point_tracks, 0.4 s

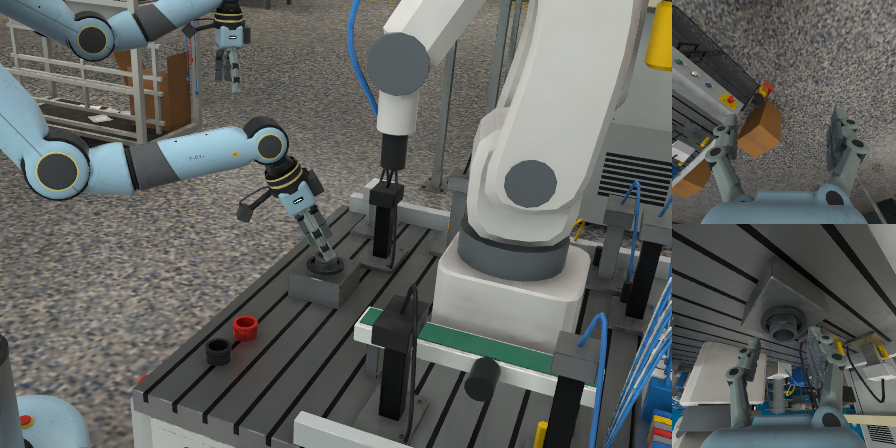R -20 39 1275, 42 77 49, -24 -42 87, 60. L -250 -322 1676, -5 91 42, -37 -40 84, 104. Camera 661, 5 -91 -42
0: (293.7, 192.2, 1.217)
1: (329.0, 255.4, 1.240)
2: (318.8, 235.3, 1.310)
10: (228.0, 34.1, 1.626)
11: (222.5, 79.8, 1.728)
12: (235.2, 92.7, 1.624)

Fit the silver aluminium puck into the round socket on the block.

0: (269.2, 161.6, 1.182)
1: (306.5, 234.0, 1.186)
2: (292.5, 204.1, 1.295)
10: (227.9, 34.1, 1.626)
11: (222.4, 79.8, 1.728)
12: (235.1, 92.6, 1.624)
